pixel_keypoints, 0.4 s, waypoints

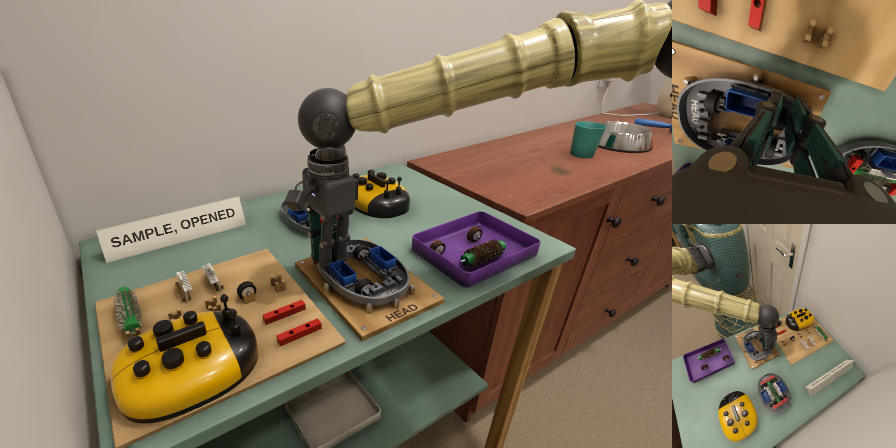R -12 48 707, 0 87 49, -52 -42 74, 16. Camera 1244, -1 -87 -49

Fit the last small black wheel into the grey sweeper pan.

R484423462491529466481515467
